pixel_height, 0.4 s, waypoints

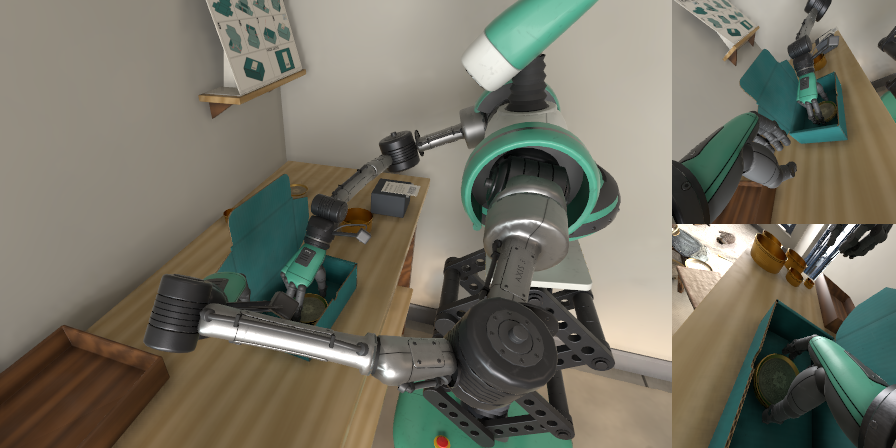R -70 597 626, -1 100 -3, -58 -2 -82, 91, tips 15 -6 124, 24 100 126, 6 100 126, -10 43 56, -22 42 51. L -155 440 420, -2 98 21, 7 21 -98, 26, tips 15 -26 124, 21 -68 126, 4 -67 125, -12 -68 121, -27 -69 109. Base. Camera 628, -1 52 85, 100 1 0

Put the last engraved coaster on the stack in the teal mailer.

R307301042500500500505t500494499i500506499m500506500r500498507l501498506 L239324188500500500501t500500500i500500500m500500500r500501500l500501500 B500500500
